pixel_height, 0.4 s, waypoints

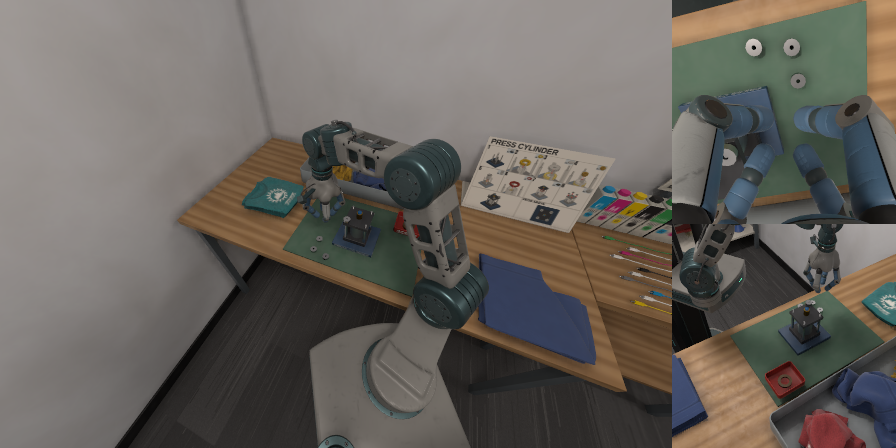R -39 559 525, 0 100 0, -18 0 98, 32, tips 0 -25 157, 25 0 157, 0 26 157, -25 0 157. Base. Camera 733, 0 76 65, 100 0 0

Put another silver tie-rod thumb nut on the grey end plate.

R317224104500444500501t500500500i500500500m500500500r500500500 B500500500
